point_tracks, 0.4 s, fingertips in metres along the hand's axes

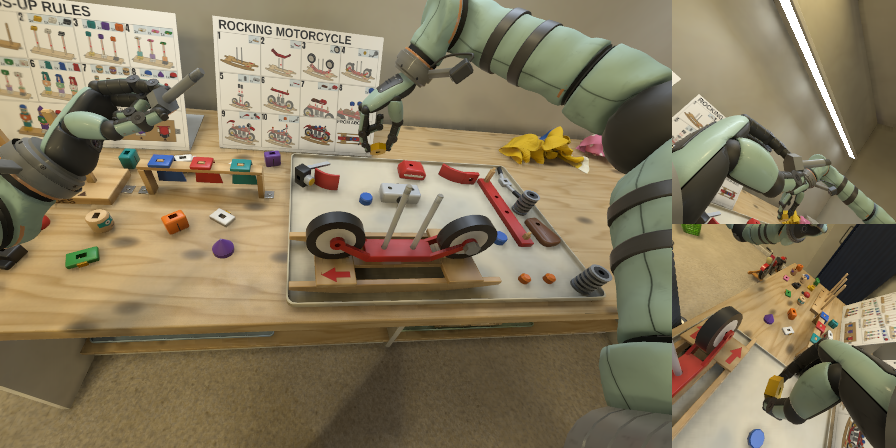R 75 -140 498, 4 79 62, -100 6 0, 12, tips 13 22 104, 13 56 105, 5 37 53. L -181 -123 286, 99 -12 -4, 9 91 -39, 10, tips 14 -24 105, 13 -55 105, 6 -38 53. Base. Head -25 31. Camera 454, 13 -67 -73
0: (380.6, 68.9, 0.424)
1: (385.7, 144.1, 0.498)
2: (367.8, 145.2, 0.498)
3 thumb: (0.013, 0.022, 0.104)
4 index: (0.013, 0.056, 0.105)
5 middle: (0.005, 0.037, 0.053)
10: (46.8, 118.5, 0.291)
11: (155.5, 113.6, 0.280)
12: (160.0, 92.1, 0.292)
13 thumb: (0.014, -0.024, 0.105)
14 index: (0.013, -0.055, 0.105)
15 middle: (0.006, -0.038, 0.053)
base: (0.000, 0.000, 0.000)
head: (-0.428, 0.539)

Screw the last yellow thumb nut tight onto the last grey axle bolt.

0: (324.6, 92.6, 0.444)
1: (352.0, 162.5, 0.491)
2: (341.2, 165.5, 0.496)
3 thumb: (0.013, 0.036, 0.100)
4 index: (0.014, 0.043, 0.101)
10: (54.4, 96.4, 0.275)
11: (180.7, 136.6, 0.294)
12: (186.6, 121.2, 0.300)
13 thumb: (0.015, -0.037, 0.101)
14 index: (0.015, -0.042, 0.101)
15 middle: (0.006, -0.038, 0.052)
head: (-0.426, 0.539)
